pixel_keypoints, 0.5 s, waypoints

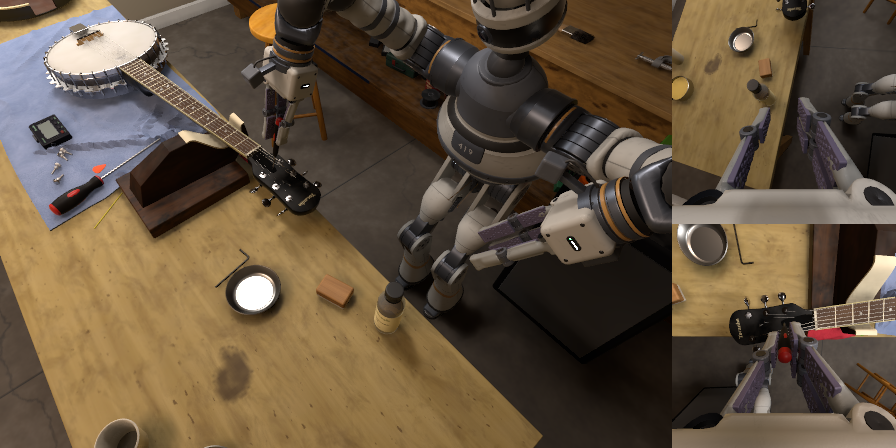R -107 -170 729, -25 64 72, -64 -67 37, 13. L 208 34 525, -51 30 81, 61 -53 58, 35. Camera 670, 0 -58 -81

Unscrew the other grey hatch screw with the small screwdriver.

R453271504440364502444356504 L745495500
